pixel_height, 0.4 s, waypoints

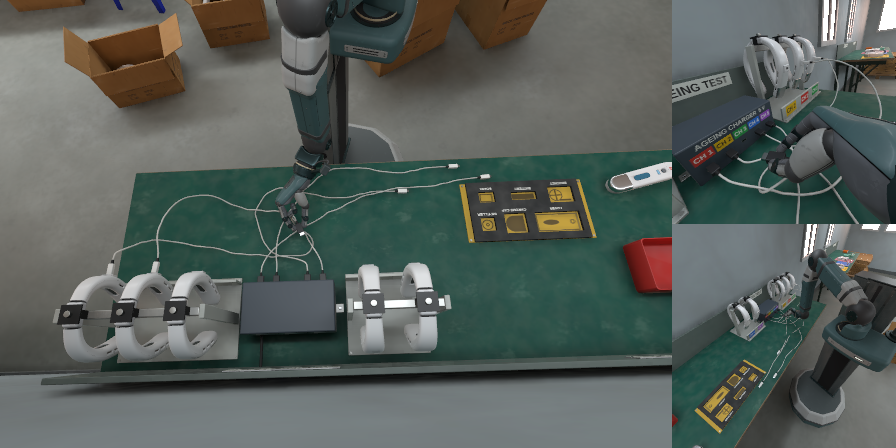R -134 896 313, 22 67 -71, -95 -3 -32, 5, tips 16 32 124, 16 60 126, 7 45 63. Base. Camera 989, -3 94 33, 100 3 0

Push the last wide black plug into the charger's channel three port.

R297224093500500500495t500510497i501490497m500500500 B622490399
